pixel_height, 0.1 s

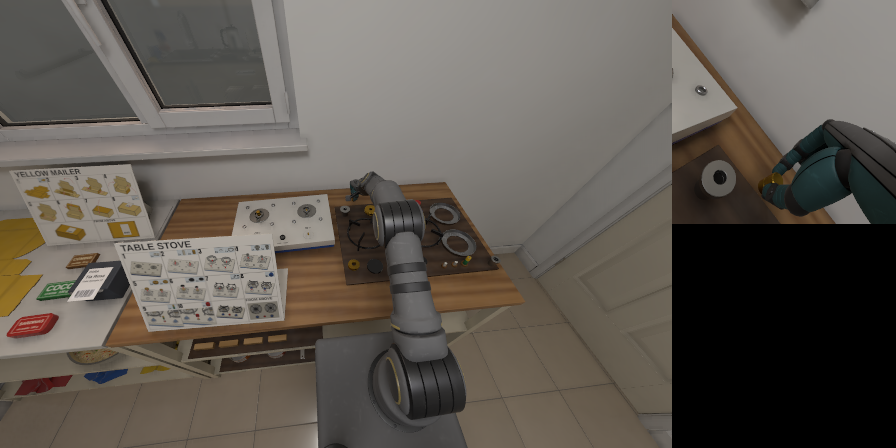R 75 629 702, -3 99 15, -25 -15 96, 3, tips 13 28 104, 14 51 105, 6 38 53. Base. Head -6 49. Camera 753, 0 75 66, 100 0 0

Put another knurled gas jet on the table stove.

R352197126500489501497t502510497i501491497m500500500 B500500500
